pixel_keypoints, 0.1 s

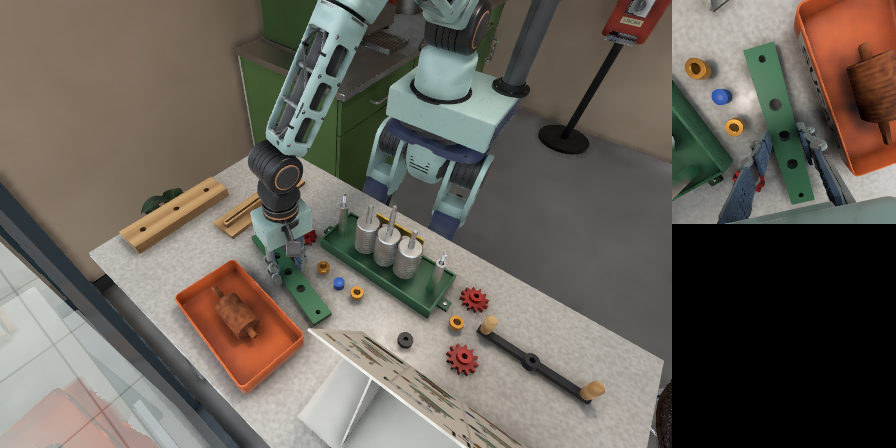R -103 96 772, -3 67 74, -81 42 -41, 44. Base. Camera 671, 2 -67 -75

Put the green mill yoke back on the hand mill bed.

R451489459465540462444557464
